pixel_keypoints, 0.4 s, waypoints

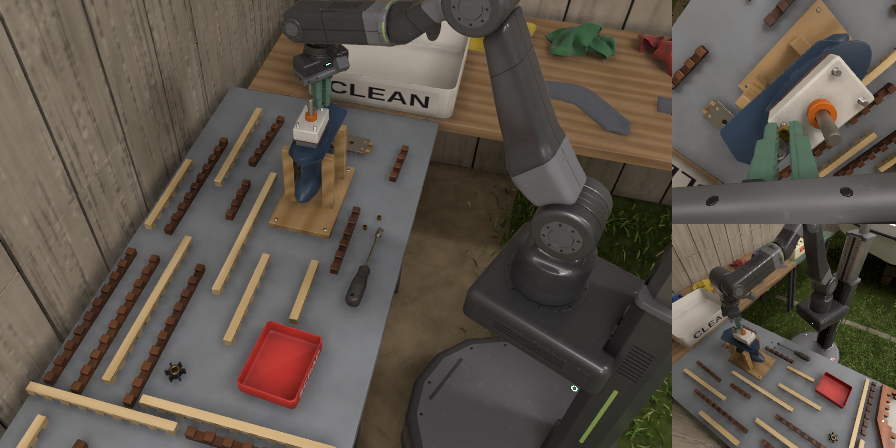R -31 -268 1377, 0 67 74, -83 42 -38, 9. Base. Camera 1115, 0 -67 -74

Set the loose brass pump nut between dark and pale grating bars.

R484219476488292476480296478
